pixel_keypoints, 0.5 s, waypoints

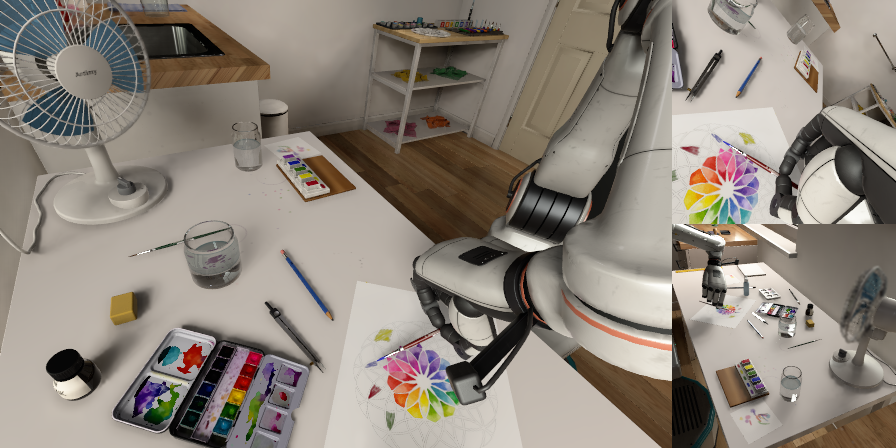R 152 148 464, 14 71 69, -38 -60 70, 0, tips 24 56 155, 27 77 156, 9 64 89, -15 61 80, -31 57 75. Base. Camera 436, 7 -77 -63

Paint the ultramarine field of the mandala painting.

R619574494613660495605643495t501505497i501495497r501500500l501500500 B500500500
